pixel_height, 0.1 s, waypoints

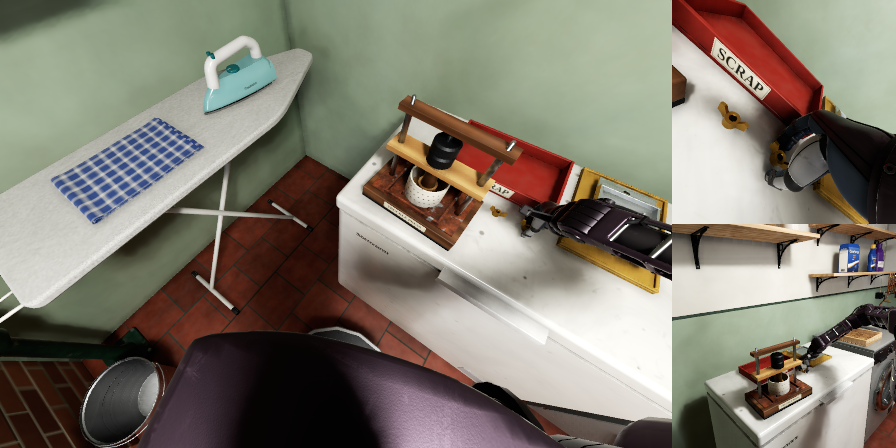R 476 541 297, 0 100 1, 60 -1 80, 35, tips 13 15 104, 20 63 105, 6 63 105, -8 34 55, -18 33 50. Base. Head 15 60. Camera 553, 0 87 49, 100 0 0

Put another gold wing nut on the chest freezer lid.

R532223028500500500504t500497500i500504500m500503500r500500500l500500500 B500500500
